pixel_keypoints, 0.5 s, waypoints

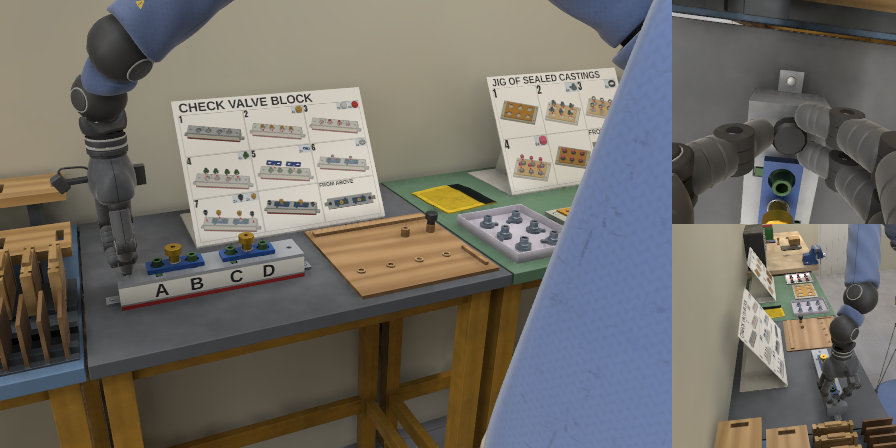R -346 55 984, -1 92 40, -44 -36 82, 15, tips 0 -18 176, 15 17 178, -15 21 178. Camera 520, 0 -92 -39

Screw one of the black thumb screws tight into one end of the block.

R277446501282552508293545494t500510496i500493498m500491497
